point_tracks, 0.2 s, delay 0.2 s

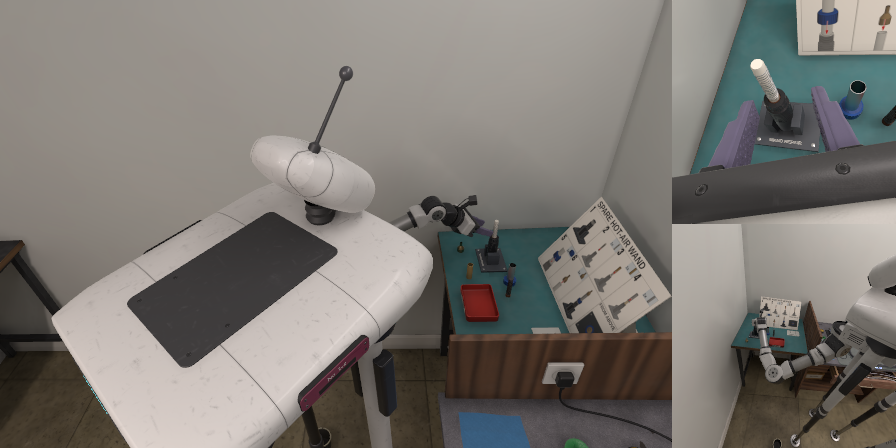R 494 12 1469, 86 26 44, 22 59 -78, 48. Base. Camera 1154, -11 -78 -62
0: (456.9, 217.0, 1.416)
1: (478.8, 220.7, 1.495)
2: (488.5, 232.9, 1.442)
base: (0.000, 0.000, 0.000)

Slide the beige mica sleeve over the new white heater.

0: (464.7, 217.9, 1.411)
1: (474.2, 235.1, 1.504)
2: (480.4, 248.4, 1.451)
